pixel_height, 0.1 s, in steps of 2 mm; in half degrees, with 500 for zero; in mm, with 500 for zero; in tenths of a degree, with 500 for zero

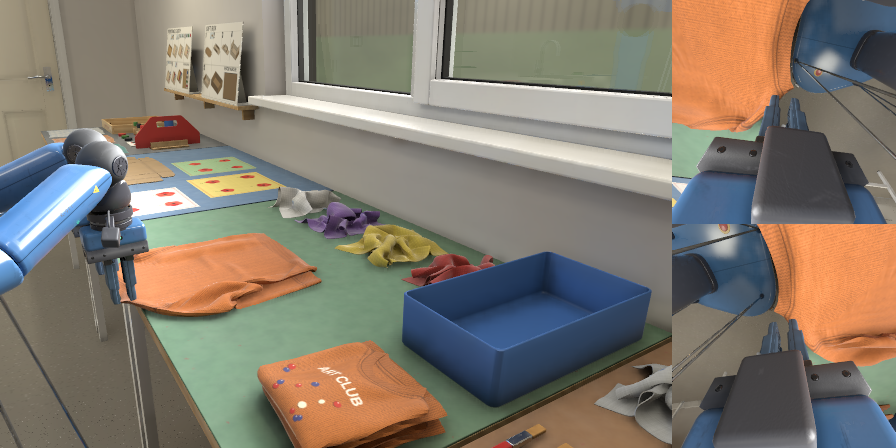R -363 401 827, 2 100 1, 85 -2 53, 15. L -438 400 946, 2 100 1, -84 3 -54, 15. Base. Camera 1209, 0 32 95, 100 0 0

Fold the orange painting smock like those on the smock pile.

R120288411503500495500 L101256411503500495500 B500500500
